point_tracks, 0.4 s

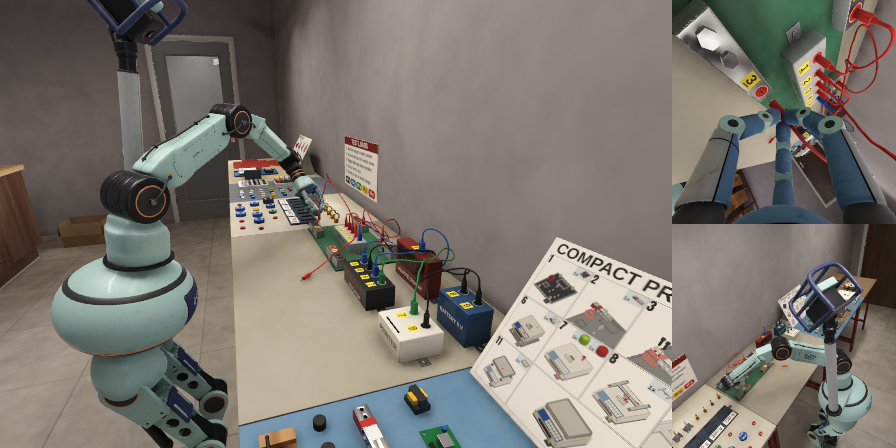R -72 -50 1347, 48 84 -24, 54 -50 -68, 5, tips 0 -13 146, 9 3 145, -8 3 146. Base. Camera 499, -1 -94 -33
0: (302.2, 184.6, 1.375)
1: (314.8, 211.7, 1.355)
2: (318.1, 208.3, 1.338)
3: (0.000, -0.013, 0.146)
4: (0.009, 0.003, 0.145)
5: (-0.008, 0.003, 0.146)
base: (0.000, 0.000, 0.000)

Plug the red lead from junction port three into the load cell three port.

0: (301.3, 186.6, 1.377)
1: (314.8, 213.0, 1.353)
2: (317.3, 210.2, 1.340)
4: (0.000, 0.002, 0.141)
5: (0.001, 0.002, 0.142)
